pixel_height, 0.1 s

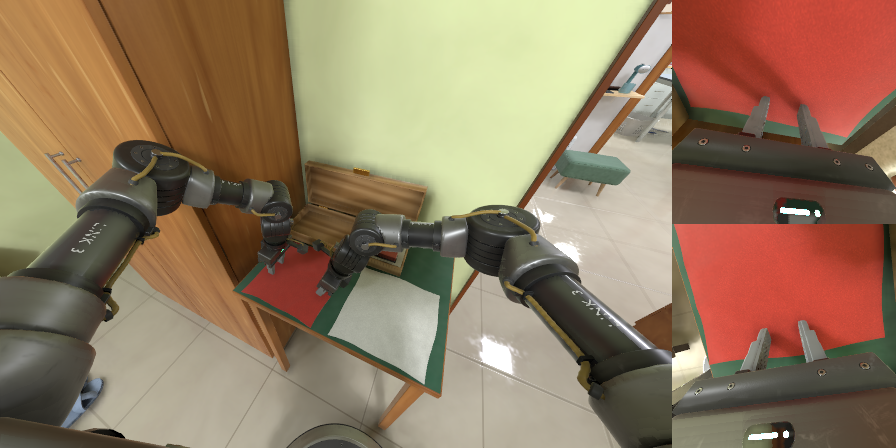R -38 599 393, -37 91 18, 43 0 90, 40. L -201 601 472, -18 98 9, -43 0 -90, 40. Base. Camera 616, 0 66 75, 100 0 0

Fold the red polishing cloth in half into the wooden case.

R323285013499500500491 L275265012500500500492 B500500500
